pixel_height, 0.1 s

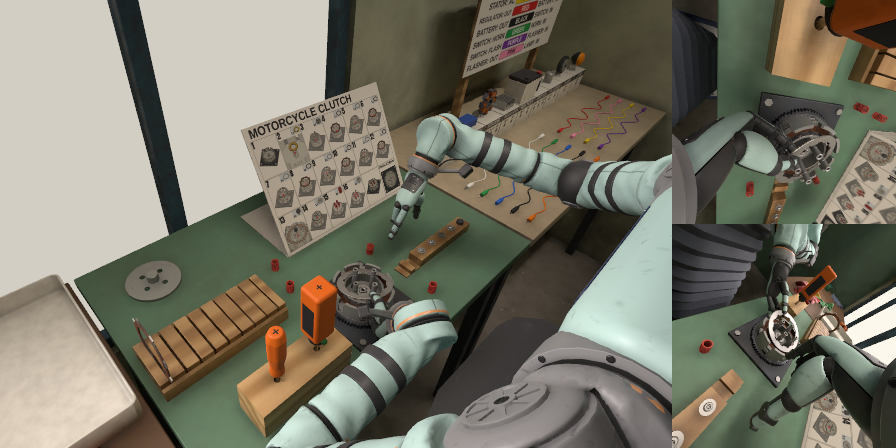R 180 593 699, 0 100 0, -65 0 -76, 58, tips 13 -9 104, 13 87 105, 5 36 63. L 105 626 519, -24 15 96, -3 -99 15, 0, tips 12 -33 104, 20 -43 105, 5 -43 104. Base. Camera 709, 4 65 76, 100 -6 0

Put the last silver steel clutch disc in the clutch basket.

R403224116500500500499t500500500i500500500m500500500 L372298083500500500501t500501500i500498500m500498500 B500500500
